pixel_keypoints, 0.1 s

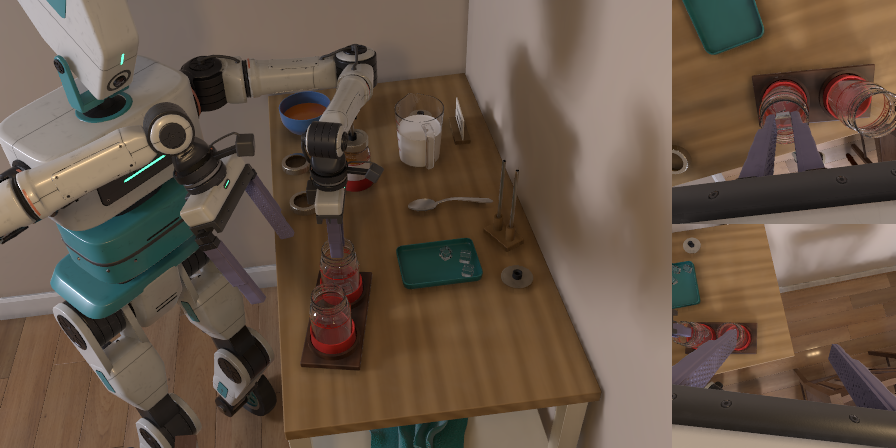R -100 57 1122, 48 72 51, -26 67 -70, 128. L 3 44 1460, 8 74 67, -8 68 -73, 21. Base. Camera 1163, -8 -73 -67

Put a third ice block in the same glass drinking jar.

R390469500 L497478512501551516501540506 B500500500
